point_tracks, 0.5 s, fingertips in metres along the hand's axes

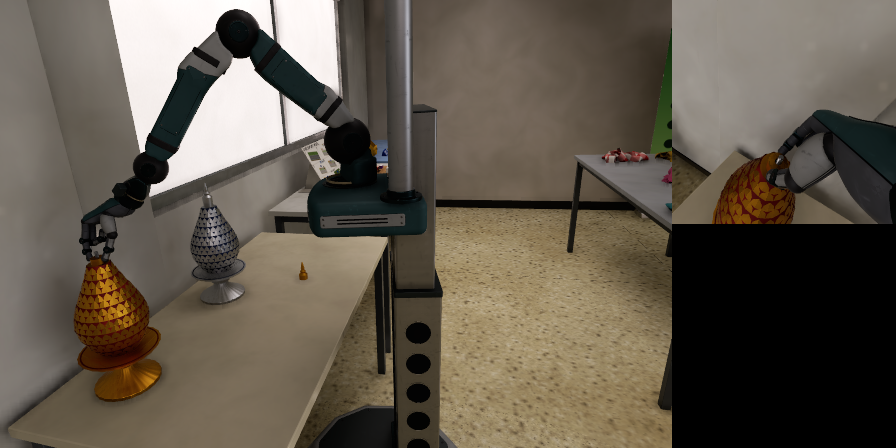R -547 72 960, -5 100 -5, -97 -4 22, 15, tips 14 25 124, 15 66 126, 7 44 64. Base. Camera 677, -6 -95 -31
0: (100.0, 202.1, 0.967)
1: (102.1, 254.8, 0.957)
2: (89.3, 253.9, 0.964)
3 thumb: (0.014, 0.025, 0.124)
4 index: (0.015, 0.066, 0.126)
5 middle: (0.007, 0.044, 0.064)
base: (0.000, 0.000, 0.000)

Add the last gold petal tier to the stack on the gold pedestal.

0: (99.9, 202.3, 0.966)
1: (104.7, 255.1, 0.955)
2: (86.5, 253.9, 0.966)
3 thumb: (0.015, 0.016, 0.124)
4 index: (0.015, 0.076, 0.126)
5 middle: (0.007, 0.043, 0.071)
